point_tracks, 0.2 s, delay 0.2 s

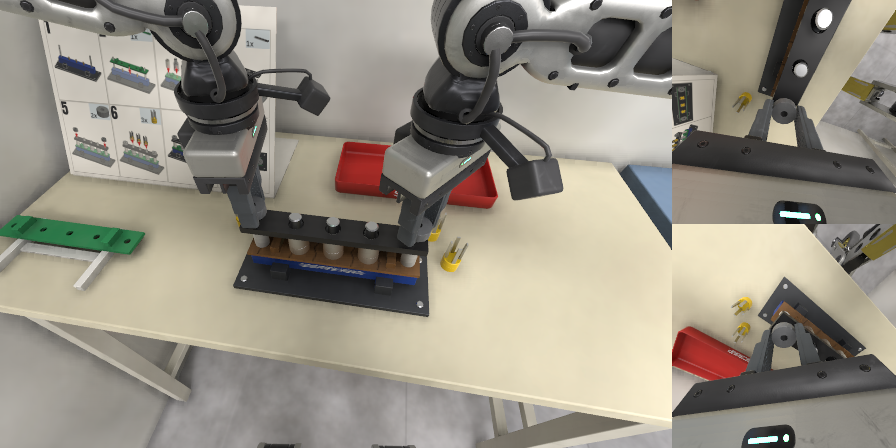R 97 2 357, 0 66 75, -75 50 -44, 31. L -104 -22 378, 0 65 76, -1 76 -65, 31. Base. Head 1 49. Camera 1250, 0 -65 -76
0: (445.6, 134.8, 0.267)
1: (430.9, 213.9, 0.368)
2: (403.8, 235.6, 0.346)
10: (224.8, 116.8, 0.287)
11: (246.9, 220.8, 0.362)
12: (254.9, 191.3, 0.395)
base: (0.000, 0.000, 0.000)
head: (0.014, 0.857)

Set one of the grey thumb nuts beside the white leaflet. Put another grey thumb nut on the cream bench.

0: (458.7, 92.5, 0.238)
1: (430.5, 196.9, 0.333)
2: (418.5, 206.0, 0.324)
10: (213.1, 76.2, 0.259)
11: (242.5, 188.9, 0.343)
12: (246.4, 176.5, 0.357)
